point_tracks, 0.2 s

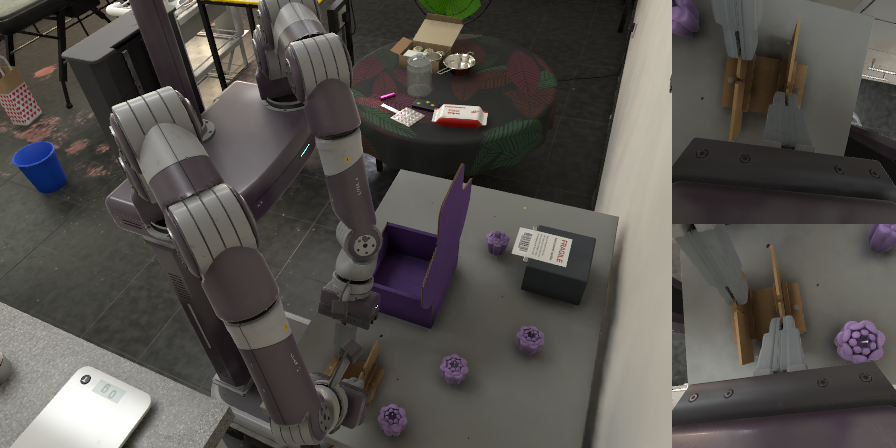R 31 278 888, 35 12 93, 90 24 -37, 2. L 13 228 945, -11 93 36, -90 -25 37, 2. Base. Camera 868, -10 -70 -70
0: (327.8, 401.3, 0.777)
1: (347.7, 385.1, 0.892)
2: (359.4, 389.6, 0.884)
10: (350.2, 291.1, 0.902)
11: (336.7, 347.9, 0.949)
12: (347.6, 351.9, 0.941)
base: (0.000, 0.000, 0.000)

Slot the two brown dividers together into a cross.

0: (328.0, 401.2, 0.777)
1: (347.3, 384.8, 0.892)
2: (360.2, 389.8, 0.884)
10: (349.9, 290.9, 0.902)
11: (335.9, 347.4, 0.950)
12: (347.9, 351.9, 0.941)
